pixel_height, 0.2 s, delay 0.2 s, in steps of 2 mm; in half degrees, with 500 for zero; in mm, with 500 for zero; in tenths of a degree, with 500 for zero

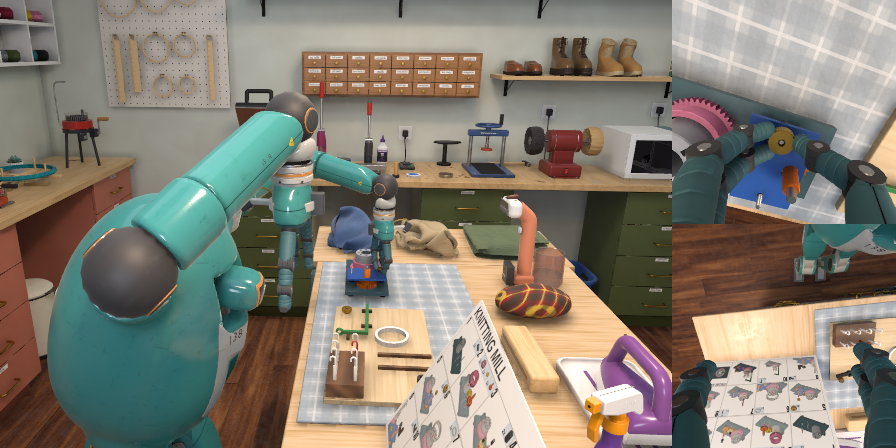R -59 322 741, 0 100 0, 9 0 100, 126, tips 0 -75 146, 12 74 147, -12 74 147. L 136 582 1424, 0 100 0, 23 0 -97, 15, tips 0 16 143, 12 -16 145, -12 -16 146. Base. Camera 1540, 0 30 95, 100 -1 0

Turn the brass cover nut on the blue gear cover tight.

R293278609 L381266479500601500485t500478490i500518493m500519492 B500500500
